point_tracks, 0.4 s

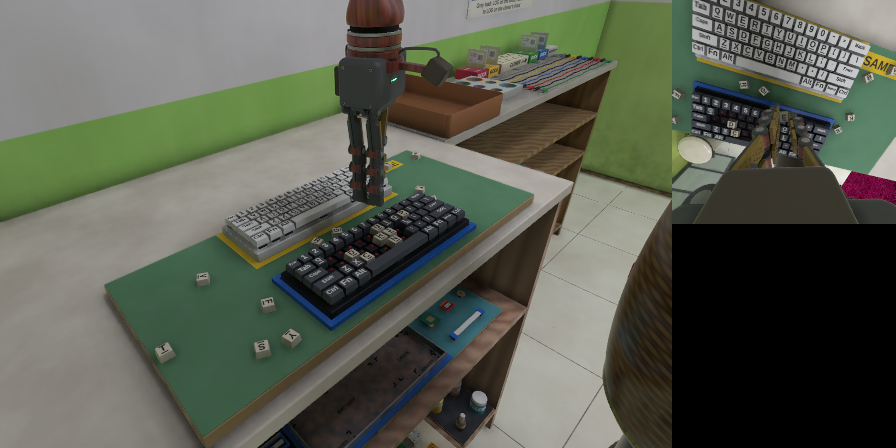R 51 -53 577, 4 83 55, 49 -50 72, 14. Camera 364, -3 -84 -54
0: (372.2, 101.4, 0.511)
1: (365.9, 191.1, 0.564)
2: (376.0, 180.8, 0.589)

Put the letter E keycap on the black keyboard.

0: (341.5, 123.6, 0.449)
1: (334.9, 220.9, 0.505)
2: (352.8, 210.5, 0.524)
